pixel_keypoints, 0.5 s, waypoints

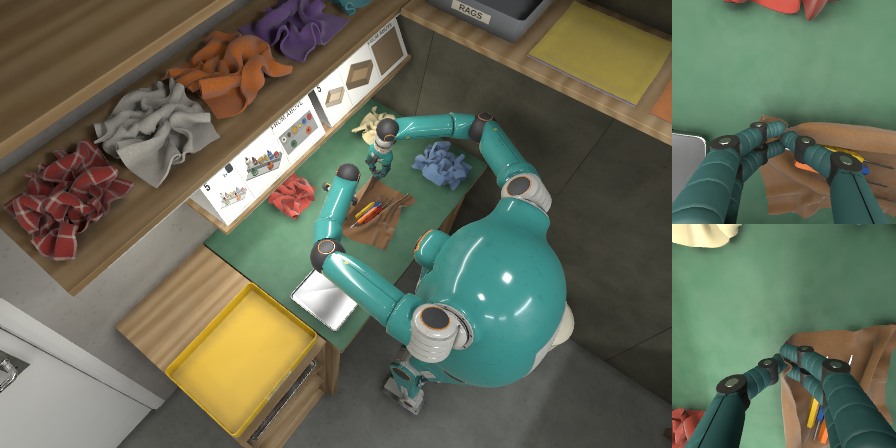R 142 -186 1686, -9 47 88, 80 56 -22, 0, tips 0 -4 146, 12 4 147, -12 7 147. L 24 -32 1606, -5 48 87, 53 -73 43, 0, tips 0 7 142, 12 -7 145, -12 -6 144. Base. Camera 1422, 1 -51 -86

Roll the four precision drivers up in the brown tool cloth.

R548393494539420495544424495t500516491i500489495m500487494 L510458495509483496505488496t500493497i500506498m500507497 B500500500
